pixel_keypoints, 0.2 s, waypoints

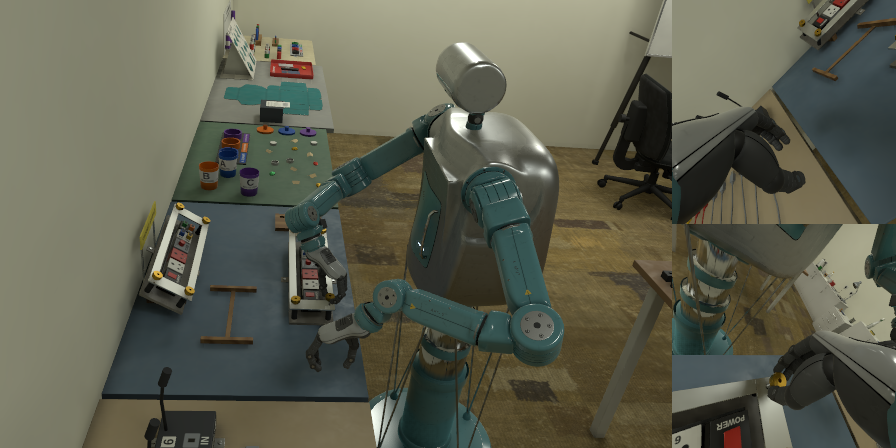R -15 187 1579, -9 87 49, 75 38 -54, 18, tips 15 30 124, 24 63 125, 6 63 125. L -8 302 1306, -9 87 49, 99 5 11, 46, tips 15 -16 124, 21 -77 126, 4 -78 125. Base. Camera 1023, 9 -87 -49

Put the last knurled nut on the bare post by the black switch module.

R497548501490602498497607503t501511497i499494498m500495498 L501640500513706500479705500t500500500i500500500m500500500
